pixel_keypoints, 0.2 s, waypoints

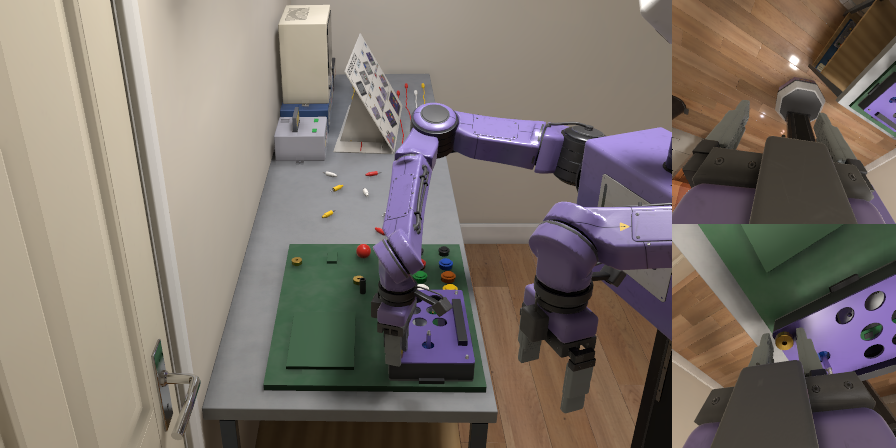R 114 239 1426, 3 87 49, 34 -47 82, 35. L 283 201 1007, 2 87 49, -32 -46 83, 94. Base. Camera 982, -2 -87 -49

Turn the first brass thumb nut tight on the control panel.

R560609500555702500563675500 L722614500 B500500500
